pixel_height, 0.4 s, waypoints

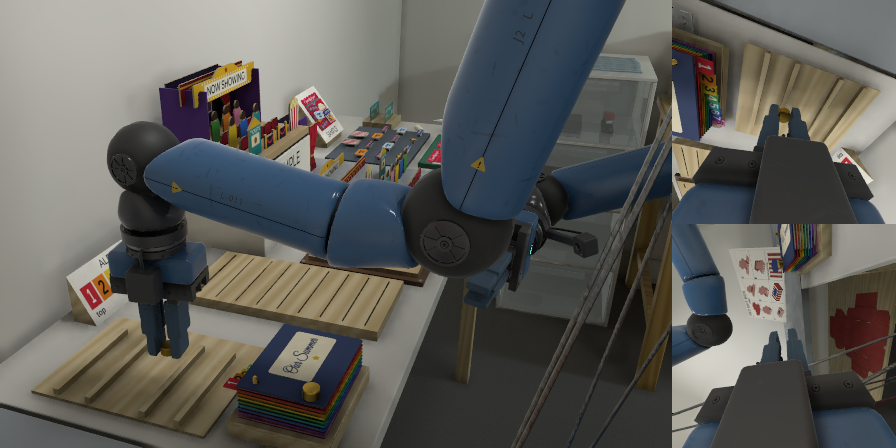R 172 400 684, -53 18 -83, 2 98 20, 13. L -192 445 641, 0 100 0, -98 0 20, 17. Base. Camera 509, 0 42 91, 100 0 0

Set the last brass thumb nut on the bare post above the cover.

R479290109 L184317110500466500483 B500500500
